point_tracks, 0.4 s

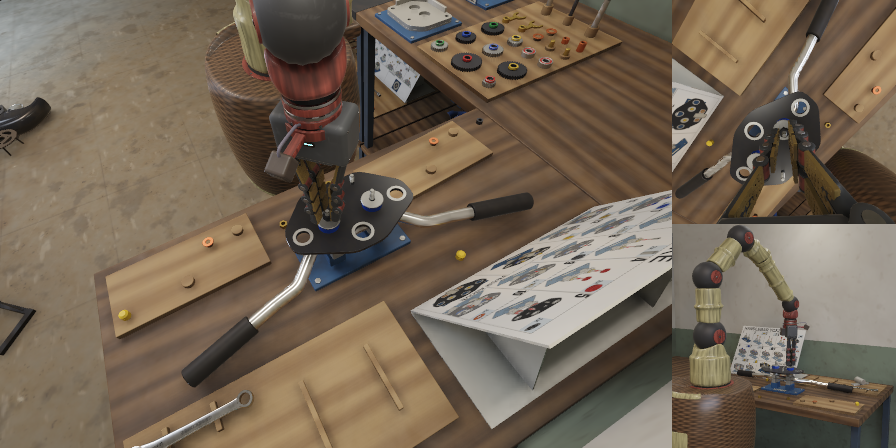R -13 -25 533, 6 57 82, -93 -26 25, 14. Camera 1422, -7 -57 -82
0: (317.9, 147.4, 0.435)
1: (336.7, 209.4, 0.529)
2: (315.9, 203.9, 0.537)

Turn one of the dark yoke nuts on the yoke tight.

0: (317.6, 147.9, 0.435)
1: (332.1, 212.4, 0.527)
2: (320.0, 201.6, 0.540)
